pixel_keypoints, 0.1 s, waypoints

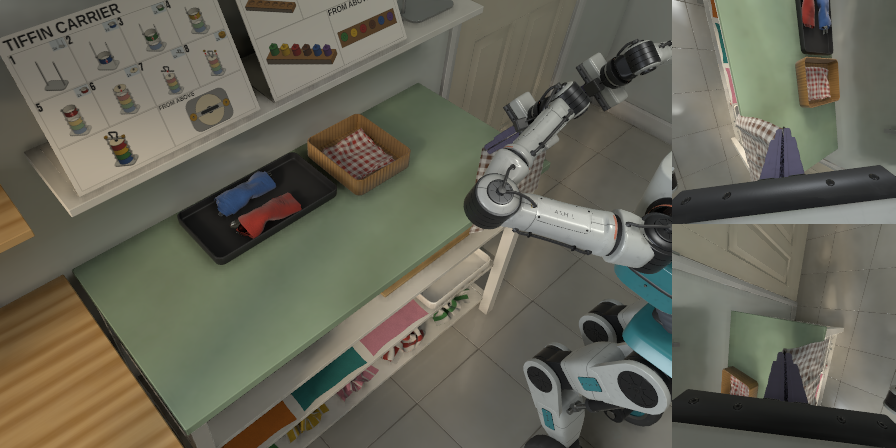R 593 -309 1550, -37 25 89, 54 84 -1, 2. L 379 -187 1422, -37 24 90, -54 -84 1, 2. Base. Camera 1942, 0 -67 -74

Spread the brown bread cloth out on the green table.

R748292511713317510715323510 L678352513644375511647382512 B500500500
